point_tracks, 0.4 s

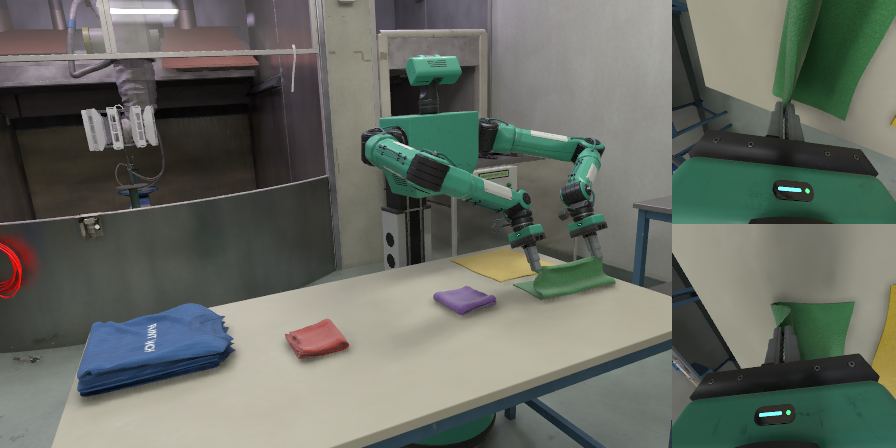R 613 131 1378, 21 95 -22, -23 27 93, 3. L 837 99 1443, 21 95 -22, -24 27 93, 4. Base. Camera 1383, -7 -97 -23
0: (522.9, 228.5, 1.405)
1: (537.3, 265.2, 1.367)
2: (532.4, 266.6, 1.389)
10: (583.2, 218.4, 1.469)
11: (592.8, 254.7, 1.454)
12: (598.6, 253.2, 1.432)
base: (0.000, 0.000, 0.000)

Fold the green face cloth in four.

0: (512.0, 234.6, 1.458)
1: (529.4, 267.6, 1.401)
2: (525.0, 270.3, 1.423)
10: (570.8, 224.3, 1.523)
11: (584.7, 258.2, 1.488)
12: (589.7, 255.6, 1.467)
